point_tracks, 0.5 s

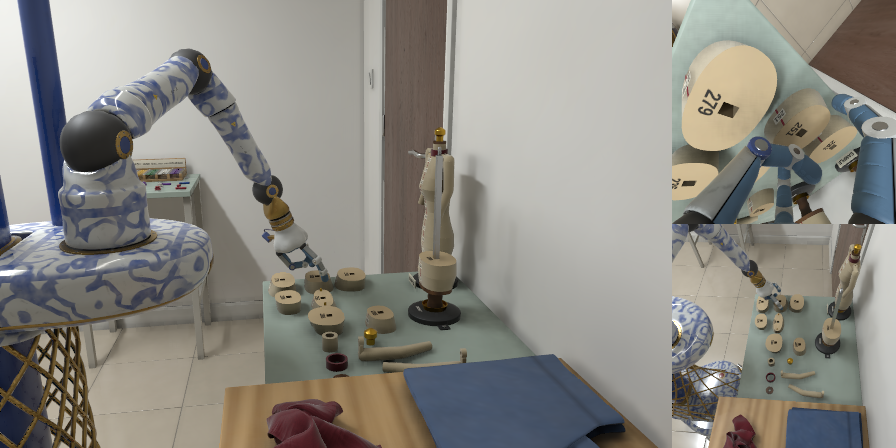R -78 134 1422, 35 87 35, 88 -43 18, 92, tips 0 28 101, 58 34 147, -58 34 146. Base. Camera 533, -2 -97 -26
0: (287.2, 234.6, 1.380)
1: (285.6, 284.1, 1.411)
2: (324.0, 264.7, 1.432)
3: (0.000, 0.028, 0.101)
4: (0.058, 0.034, 0.147)
5: (-0.058, 0.034, 0.146)
base: (0.000, 0.000, 0.000)

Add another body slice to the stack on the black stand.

0: (287.6, 239.8, 1.382)
1: (286.1, 288.9, 1.414)
2: (324.3, 269.6, 1.435)
3: (0.000, 0.027, 0.099)
4: (0.058, 0.034, 0.146)
